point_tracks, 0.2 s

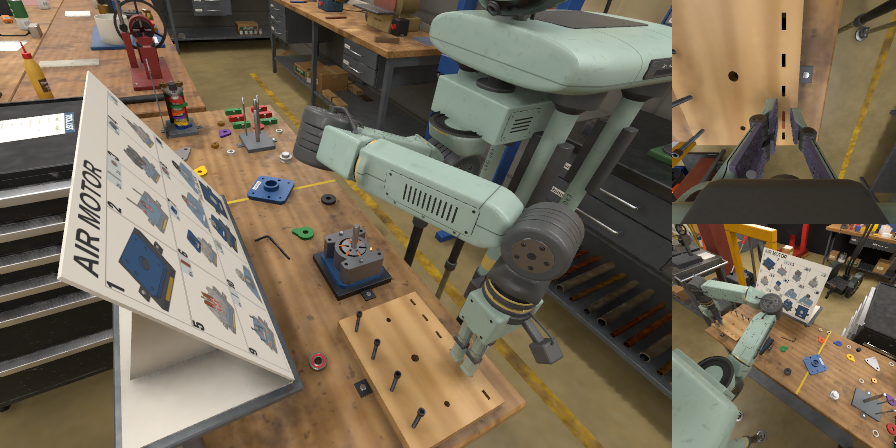R 212 205 541, -7 76 64, 89 -24 38, 16. Base. Camera 524, 7 -77 -64
0: (498.5, 307.7, 0.464)
1: (461.1, 358.3, 0.534)
2: (478.2, 349.5, 0.548)
base: (0.000, 0.000, 0.000)

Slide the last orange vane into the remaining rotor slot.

0: (497.2, 309.2, 0.467)
1: (460.3, 359.6, 0.537)
2: (477.4, 350.9, 0.550)
